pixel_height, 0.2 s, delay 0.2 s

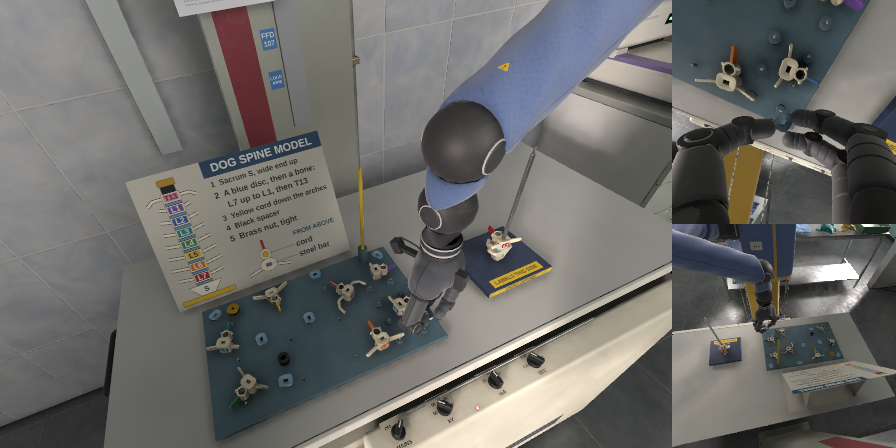R 125 554 346, 1 100 0, 71 -1 71, 12, tips 0 -21 159, 15 18 161, -15 9 160. Base. Camera 616, -6 67 74, 100 9 0

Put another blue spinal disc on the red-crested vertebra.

R447279130500531500488t500505498i500495498m500498500 B500500500
